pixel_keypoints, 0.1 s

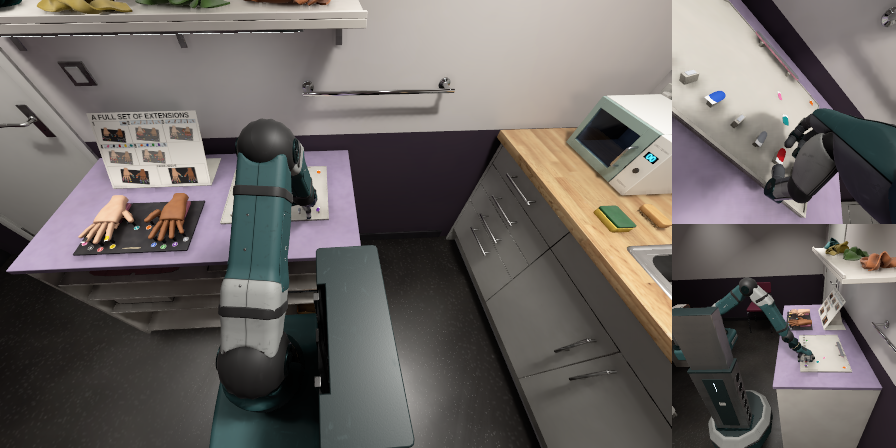R -103 -52 1015, 7 62 78, -3 -78 62, 18, tips 17 24 106, 17 70 108, 6 43 74. Base. Head -94 52. Camera 781, 0 -62 -78

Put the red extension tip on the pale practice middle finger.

R468446500473482504473476496t501505500i501495500m500500499
